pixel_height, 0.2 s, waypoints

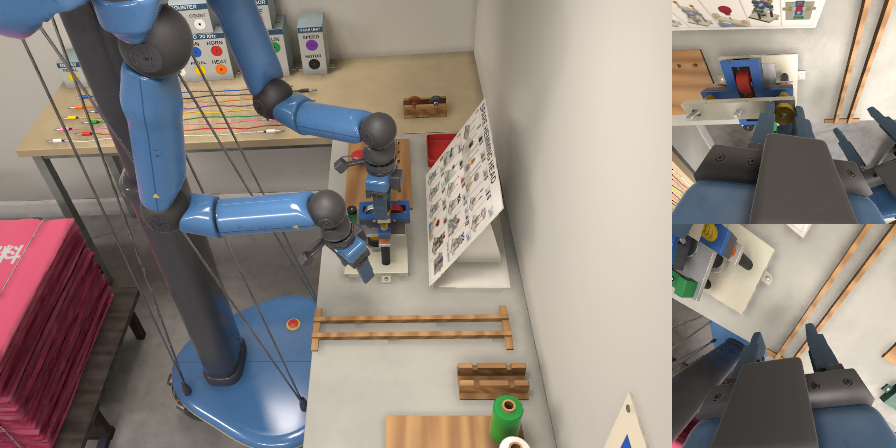R -48 1022 914, 20 97 17, 64 0 -77, 60. L 18 975 1048, 0 100 0, -28 0 -96, 27. Base. Camera 1175, -6 69 72, 100 9 0

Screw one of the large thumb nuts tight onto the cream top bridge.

R356267153 L382209198500556500488 B500500500
